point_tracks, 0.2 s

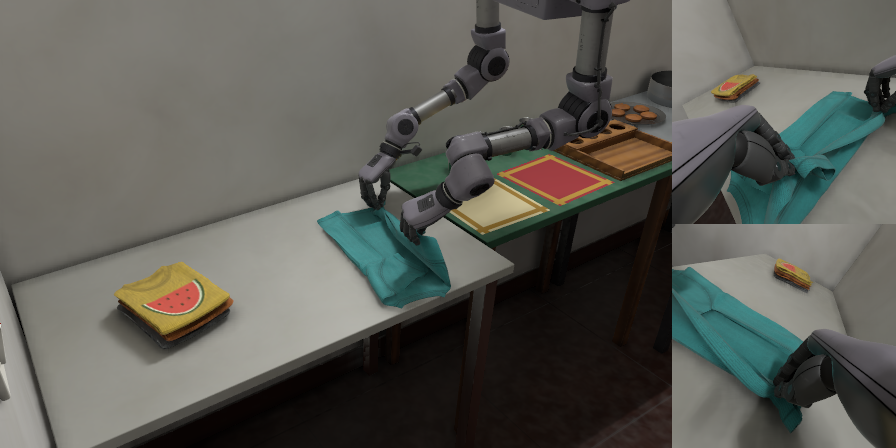R 117 -54 1731, 11 91 39, -89 27 -37, 0, tips 13 40 125, 21 51 126, 5 53 126, -11 47 122, -28 49 110. L 189 16 1489, 1 63 77, 100 -5 2, 0, tips 14 -38 125, 21 -50 125, 5 -50 126, -11 -47 121, -28 -48 109. Base. Camera 1703, -2 -85 -52
0: (373.6, 162.0, 1.684)
1: (380.5, 202.4, 1.735)
2: (374.2, 204.2, 1.727)
3: (0.013, 0.040, 0.125)
4: (0.021, 0.051, 0.126)
5: (0.005, 0.053, 0.126)
6: (-0.011, 0.047, 0.122)
7: (-0.028, 0.049, 0.110)
10: (419.0, 196.2, 1.397)
11: (418.6, 229.7, 1.490)
12: (410.2, 230.1, 1.489)
13: (0.014, -0.038, 0.125)
14: (0.021, -0.050, 0.125)
15: (0.005, -0.050, 0.126)
16: (-0.011, -0.047, 0.121)
17: (-0.028, -0.048, 0.109)
base: (0.000, 0.000, 0.000)

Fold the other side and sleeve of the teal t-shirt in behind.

0: (371.7, 162.6, 1.684)
1: (379.0, 203.0, 1.734)
2: (372.8, 204.9, 1.726)
3: (0.021, 0.081, 0.101)
4: (0.019, 0.030, 0.114)
5: (0.005, 0.039, 0.119)
7: (-0.029, 0.049, 0.110)
10: (412.8, 200.0, 1.394)
11: (411.6, 233.2, 1.488)
12: (403.3, 234.1, 1.486)
13: (0.021, -0.080, 0.101)
14: (0.019, -0.025, 0.112)
15: (0.005, -0.038, 0.119)
